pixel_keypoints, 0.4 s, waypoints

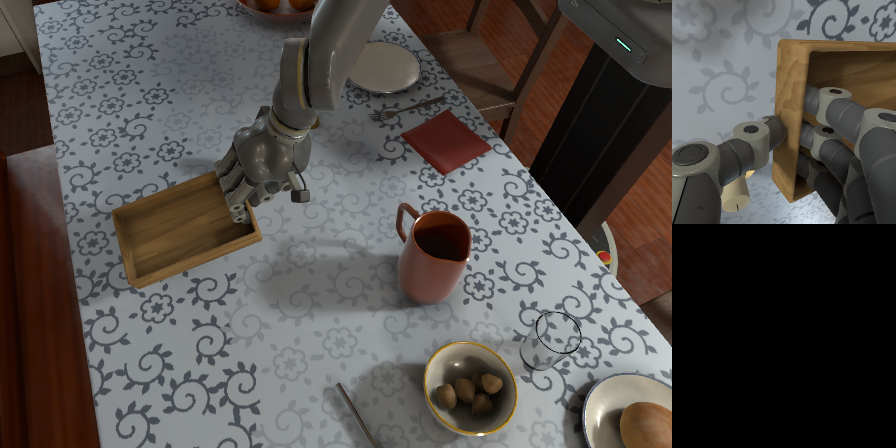R -144 -44 842, -42 52 75, -83 13 -55, 0, tips 0 -11 174, 30 13 179, 0 13 179, -30 12 178. Camera 800, 2 -56 -83

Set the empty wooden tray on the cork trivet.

R424395559399463537391462540t500519490i500487495m500487495r500482492
